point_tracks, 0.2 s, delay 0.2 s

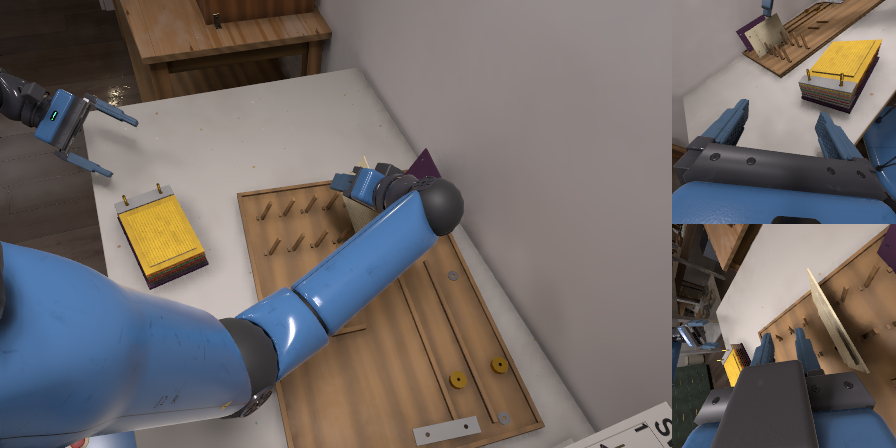R 20 -62 814, -48 -18 86, 78 36 51, 32. L -399 -142 879, 86 42 28, -41 91 -9, 94. Base. Camera 758, 11 -57 -81
0: (387.5, 195.4, 0.711)
1: (334.8, 180.1, 0.801)
2: (358.3, 192.3, 0.827)
10: (49.6, 113.9, 0.846)
11: (102.9, 173.4, 0.874)
12: (131.0, 117.9, 0.885)
base: (0.000, 0.000, 0.000)

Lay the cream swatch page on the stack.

0: (433.9, 229.6, 0.694)
1: (377.4, 198.2, 0.778)
2: (401.9, 204.0, 0.805)
